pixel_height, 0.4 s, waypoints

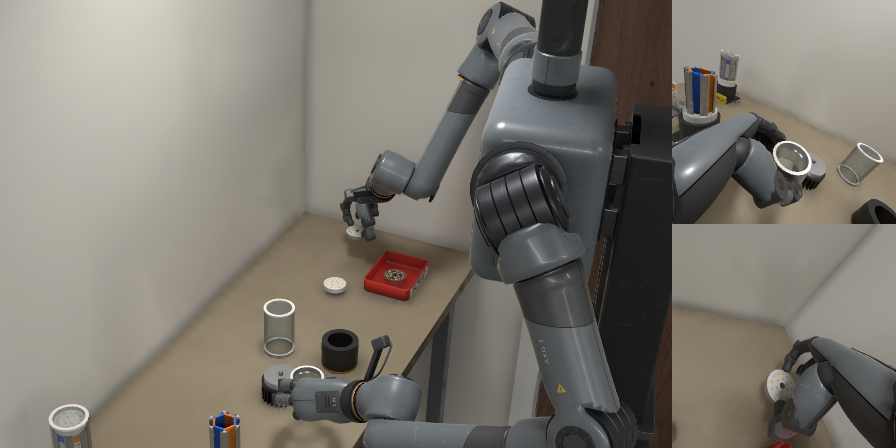R 80 1134 1936, 0 100 0, -37 0 93, 25, tips 17 18 108, 27 75 109, 6 45 64, -14 43 57. L -19 1105 1370, -15 56 81, 98 0 18, 49, tips 17 -13 124, 26 -79 124, 6 -78 125, -14 -42 57. Camera 1198, 1 50 87, 100 -3 0

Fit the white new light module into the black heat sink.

R345239101499448500485t501507498i500494498m500500500r500500500 L306387093500500500486t502477496i499513498m500512497r500501500
